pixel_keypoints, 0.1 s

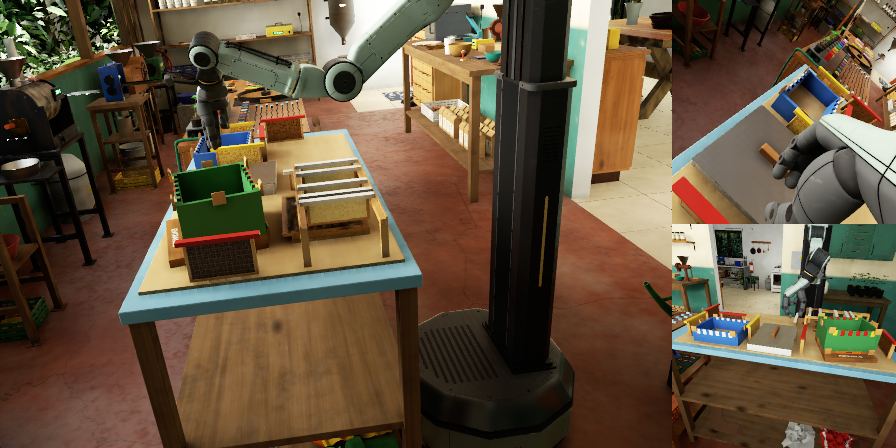R -333 -223 1481, 12 96 26, -21 -23 95, 27, tips 20 33 148, 31 80 150, 8 80 150, -14 49 80. Base. Camera 1403, -8 -91 -40

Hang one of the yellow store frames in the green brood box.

R375310528382377531383372535t500500500i500500500m500500500r500500500 B500500500
